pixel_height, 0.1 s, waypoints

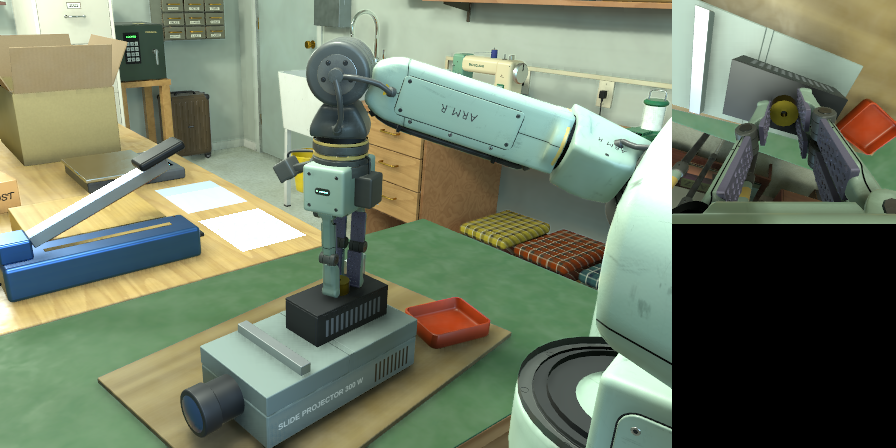R 9 326 663, 0 100 0, 47 0 88, 25. Base. Camera 471, 1 36 93, 100 -2 0

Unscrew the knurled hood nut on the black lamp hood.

R337275145500424500490 B500500500
